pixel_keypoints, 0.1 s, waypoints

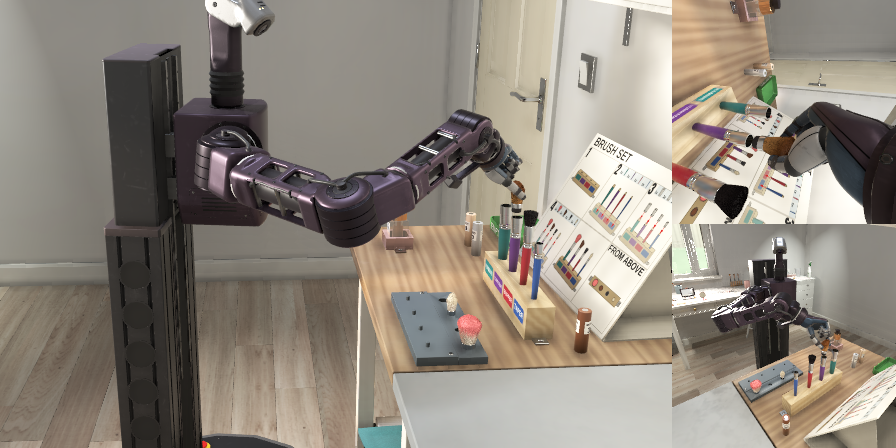R 328 -59 1504, 71 65 27, -6 -32 94, 13, tips 13 21 104, 12 56 105, 5 37 55, -9 35 48, -18 35 44. Base. Camera 637, 1 -95 -32

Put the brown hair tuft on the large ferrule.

R635390501680459505678454497t501508498i501493499m500500500r500500500l500499501 B500500500
